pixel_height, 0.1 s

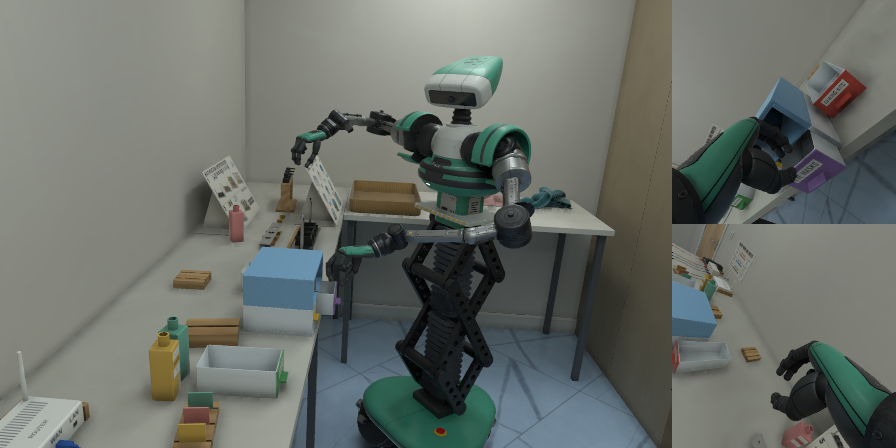R -106 354 1923, -28 94 -20, -75 -34 -56, 26, tips 15 27 124, 23 67 125, 7 67 125, -10 40 66, -22 39 59. L 29 623 1492, -41 86 -29, 91 41 -6, 21, tips 15 -29 125, 24 -64 125, 7 -65 125, -10 -40 66, -21 -39 59. Base. Camera 719, 1 29 96, 100 -4 0

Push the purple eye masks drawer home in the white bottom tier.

R302162365t500500500i500500500m500500500r500500499l500500500 L338276106509497509499t500500500i500500500m500499499r500500500l500500500 B500500500
